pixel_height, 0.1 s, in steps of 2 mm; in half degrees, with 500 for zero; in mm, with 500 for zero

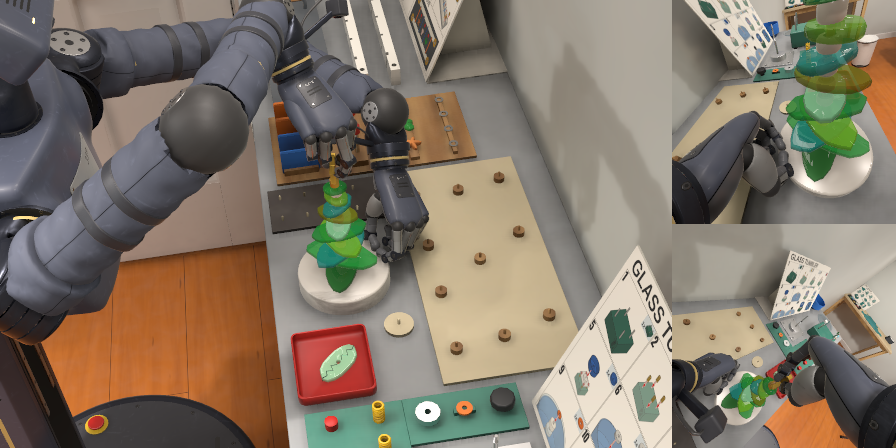R -74 948 1105, 1 100 0, 61 -1 -79, 0, tips 6 37 123, 21 45 122, 8 59 127, -10 43 56, -22 42 51. L -28 1168 1132, -35 91 -23, -53 1 85, 0, tips 18 -38 103, 19 -55 105, 7 -43 72, -9 -40 64, -21 -39 58. Camera 2012, -5 69 72, 100 8 0

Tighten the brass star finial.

R336161531500486501500t514523492i500498499m497483492r500500500l500500500 L375259417501500501501t499504503i499495503m500500501r500500500l500500501
